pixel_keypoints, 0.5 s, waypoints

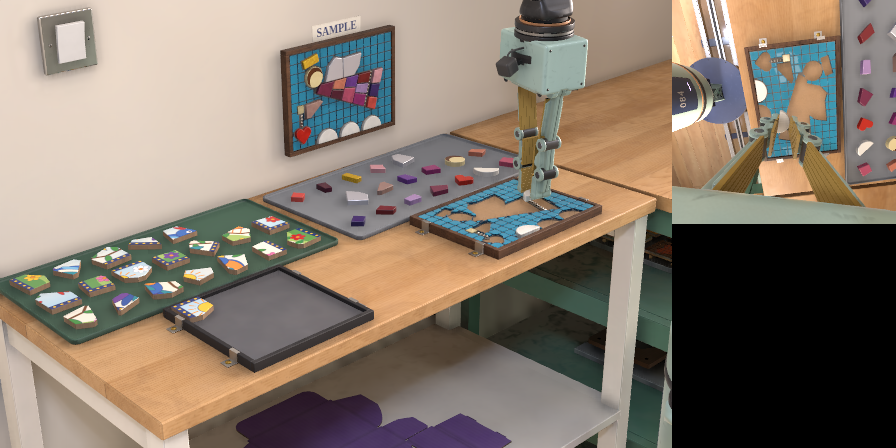R 318 -70 1796, 1 91 41, -45 -36 82, 21. Camera 723, -2 -92 -39

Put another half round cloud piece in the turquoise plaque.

R714354486719466487700457482
